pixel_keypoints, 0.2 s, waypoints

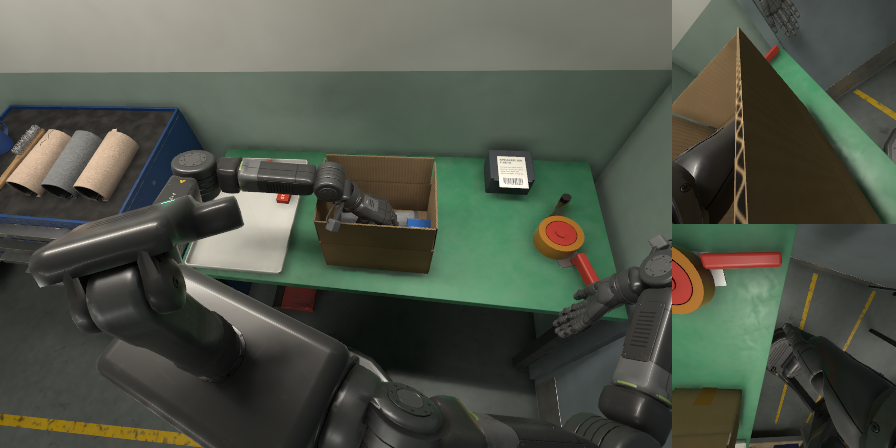R 456 138 791, -73 -10 68, 37 77 51, 27, tips 56 104 75, 26 141 100, 4 150 106, -18 145 98, -40 123 85. L 110 26 980, 12 53 84, -98 -6 17, 40, tips 15 -14 124, 21 -70 125, 4 -69 125, -12 -68 122, -27 -66 109. Base. Camera 945, -12 -53 -84

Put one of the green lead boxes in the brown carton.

R778614500709580498710607502i500503496m500503496r500500500l500499500 L539474499532512498548513501t500494499i500503499m500503499r500501500l500500500 B500500500
